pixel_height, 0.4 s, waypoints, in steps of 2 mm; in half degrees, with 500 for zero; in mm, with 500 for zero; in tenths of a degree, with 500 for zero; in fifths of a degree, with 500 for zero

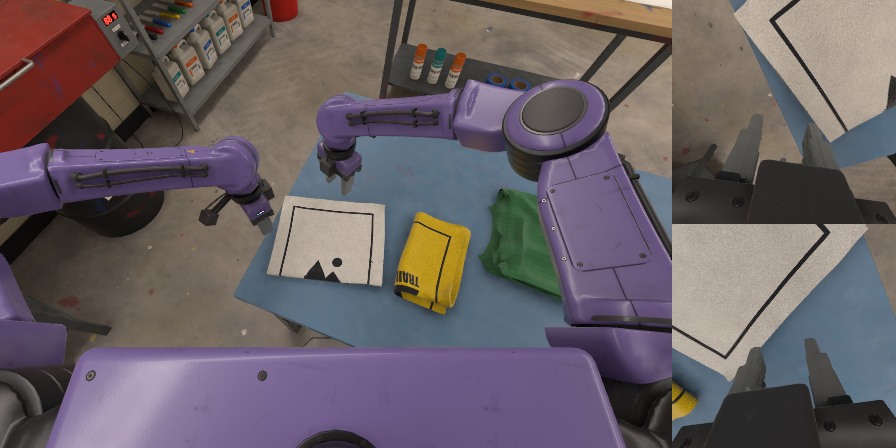R 8 611 427, 0 100 0, -70 0 71, 43. L -174 607 318, 1 100 0, 58 0 -81, 44. Base. Head 0 63. Camera 1537, 0 89 45, 100 0 0

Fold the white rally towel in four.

R309190456499456499500 L267238457498446499500
